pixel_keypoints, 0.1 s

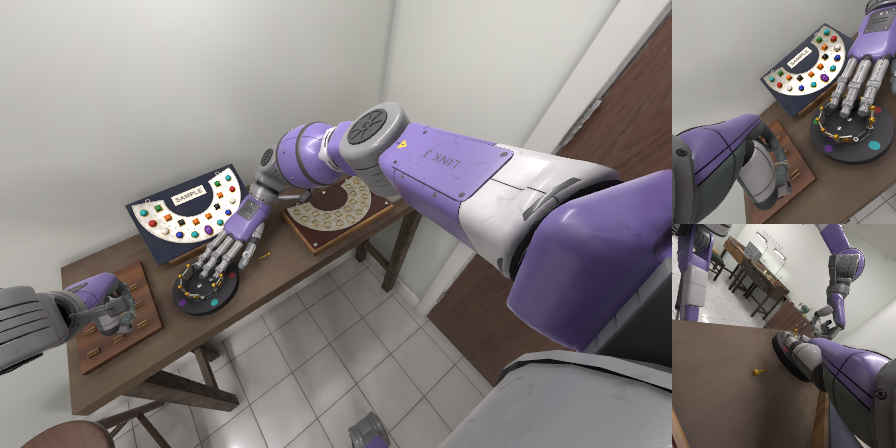R -211 71 605, -28 73 62, -46 47 -76, 29, tips 55 104 74, 27 143 97, 4 153 102, -17 146 96. L -355 160 449, 1 67 74, 51 63 -58, 0, tips 16 -37 106, 20 -52 108, 6 -45 62, -10 -43 56. Base. Head -34 52. Camera 508, 0 -62 -78

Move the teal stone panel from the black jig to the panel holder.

R416489511418538504408552523i507486513m500500500r500500501 L255592546302650534301636534t503491495i501509494r500500500
